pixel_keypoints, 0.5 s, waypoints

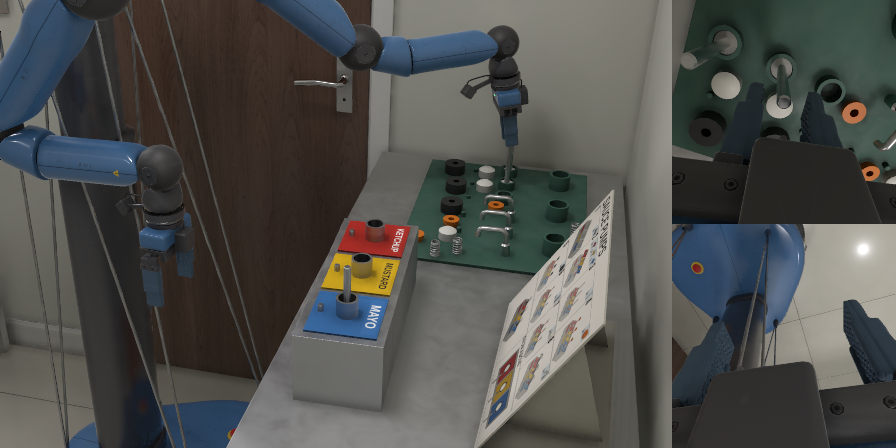R -289 105 1573, -1 88 47, -35 44 -83, 94. L 398 -199 2057, 17 87 46, 1 46 -89, 34. Base. Camera 925, 1 -88 -47

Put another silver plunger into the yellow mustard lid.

R330498500 L668313507674389514671383499 B500500500
